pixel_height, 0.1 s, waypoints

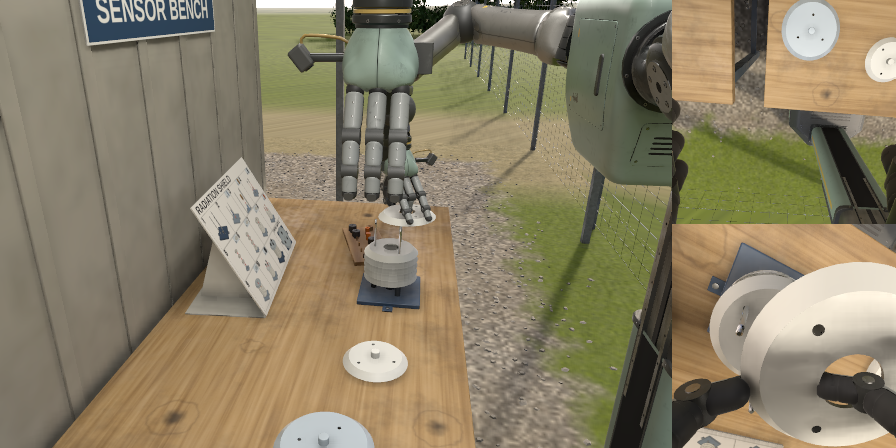R 145 442 1170, 3 100 -9, 38 -10 -92, 37, tips 0 -30 129, 23 97 134, 0 25 131, -23 96 135. L 47 164 580, 0 100 0, 15 0 99, 126, tips 0 76 145, 23 -74 147, 0 -74 147, -23 -74 147. Base. Camera 660, 0 38 93, 100 0 0

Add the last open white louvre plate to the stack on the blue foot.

R389208214500501501485t500511495i500494504m500490496r500495504 L377164496499500500500 B500500499
